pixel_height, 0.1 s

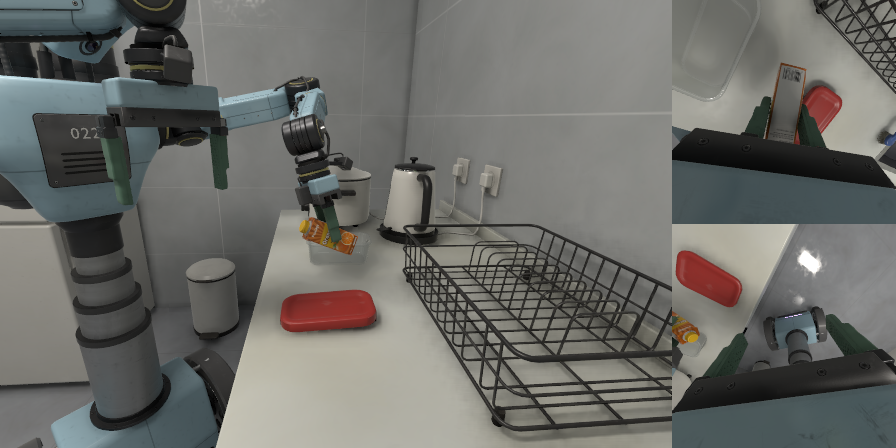R -201 86 400, 0 100 0, -64 0 -77, 110. L -5 231 627, 28 95 -11, 38 -21 -90, 36. Camera 345, 1 31 95, 100 -2 0

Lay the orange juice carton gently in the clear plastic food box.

R177186258 L331228116509509487495
